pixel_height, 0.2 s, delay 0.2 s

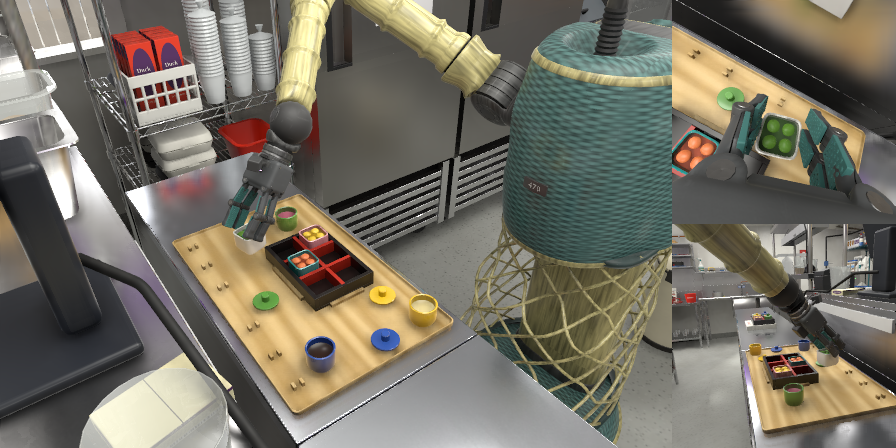R -210 622 891, -44 75 -49, -74 0 67, 52. Base. Camera 739, -2 57 82, 100 4 0

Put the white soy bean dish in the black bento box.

R288230120500513500494 B500500500
